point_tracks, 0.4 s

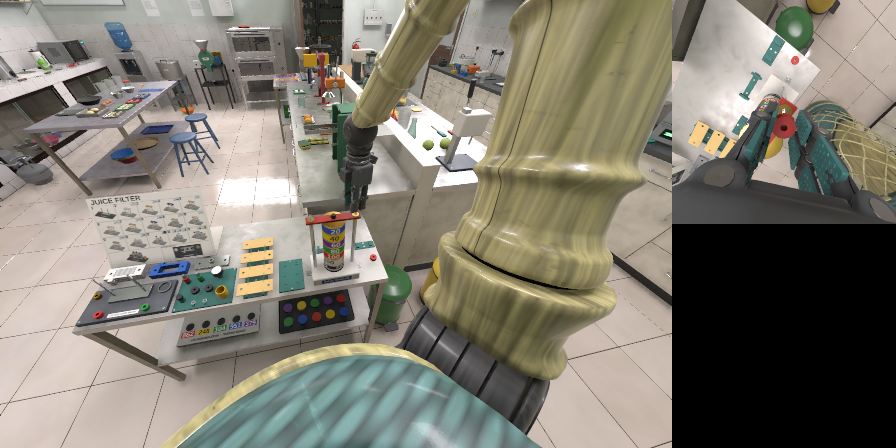R 61 -68 717, 0 73 69, 49 60 -64, 25. Base. Head -41 44. Camera 803, 0 -72 -69
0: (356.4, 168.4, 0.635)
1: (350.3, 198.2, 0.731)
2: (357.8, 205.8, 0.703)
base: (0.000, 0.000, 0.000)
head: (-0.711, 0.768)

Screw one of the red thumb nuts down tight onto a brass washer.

0: (358.1, 170.0, 0.641)
1: (353.9, 201.3, 0.730)
2: (357.3, 204.7, 0.717)
